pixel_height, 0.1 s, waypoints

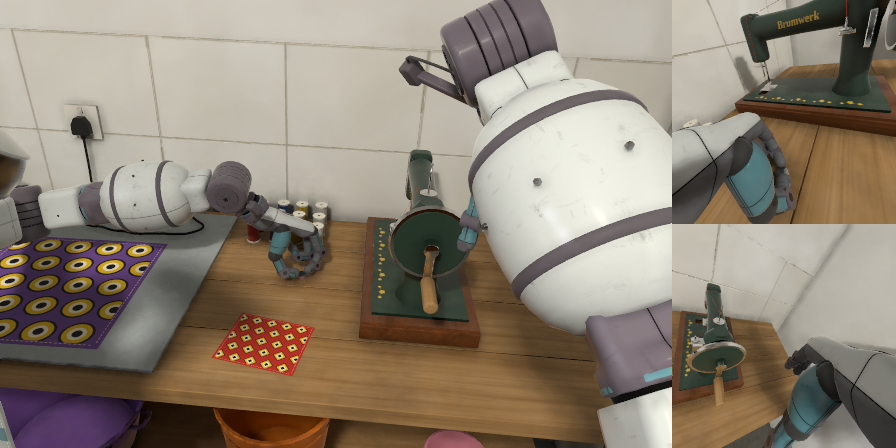R 223 294 561, 0 100 0, 77 0 64, 119, tips 21 -14 152, 30 130 154, 6 130 155. L -51 627 909, 20 94 -28, -82 0 -58, 4, tips 24 -38 134, 27 -71 136, 8 -54 85. Camera 632, 2 48 88, 100 -4 0

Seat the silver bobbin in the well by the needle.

R502219339 L307260036500500501496t500494498i501506498m500500495
